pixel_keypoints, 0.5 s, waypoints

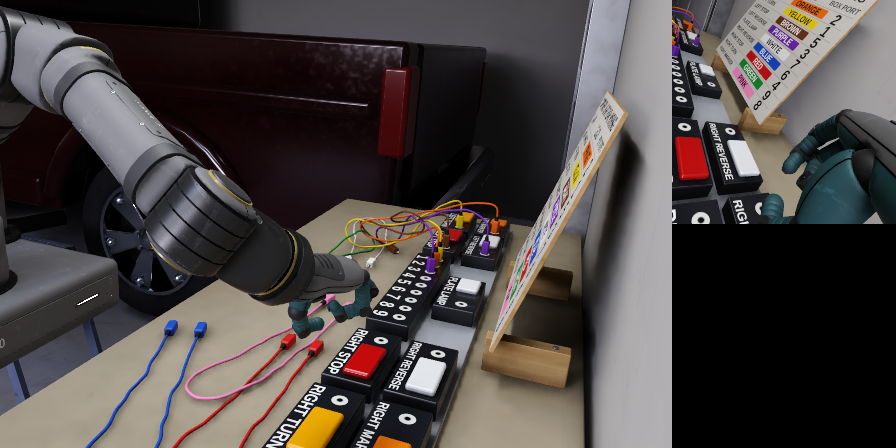R -1 102 603, 4 76 65, 90 -30 30, 12, tips 14 22 90, 14 57 91, 6 37 62. Base. Camera 432, 6 -95 -29

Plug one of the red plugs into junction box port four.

R465480690474630625482602653t500500500i500500500m500500500 B500500500
